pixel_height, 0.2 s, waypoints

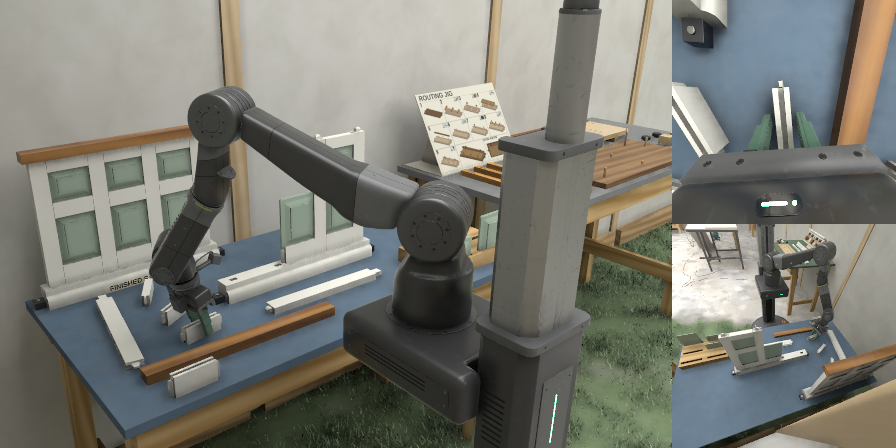R -317 796 1366, 17 97 20, 74 0 -67, 35. Base. Camera 821, 0 37 93, 100 0 0

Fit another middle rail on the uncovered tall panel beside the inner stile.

R201325025500500500465 B500500500
